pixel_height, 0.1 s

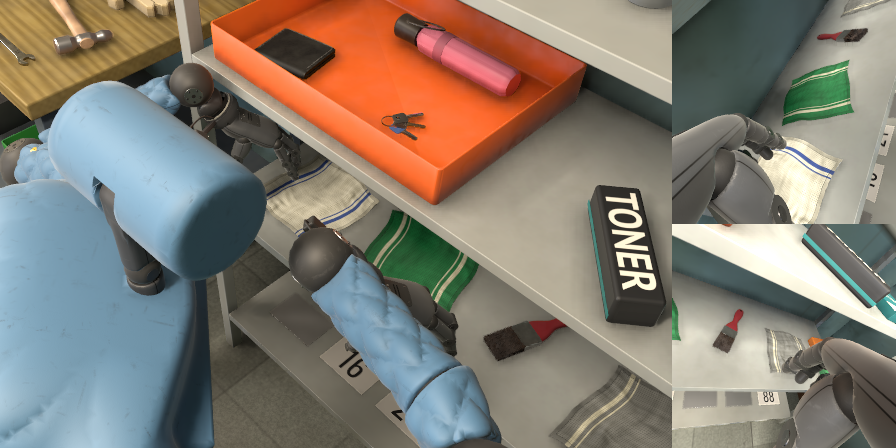R 96 814 565, 0 100 0, 99 0 16, 96, tips 17 -13 122, 29 106 124, 6 107 125, -18 107 121. L -119 932 1011, 0 100 0, -99 0 -16, 96, tips 17 13 122, 29 -106 124, 6 -107 125, -18 -107 121. Camera 1087, 1 73 69, 100 -2 0

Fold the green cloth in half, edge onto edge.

R397337274 L261171155
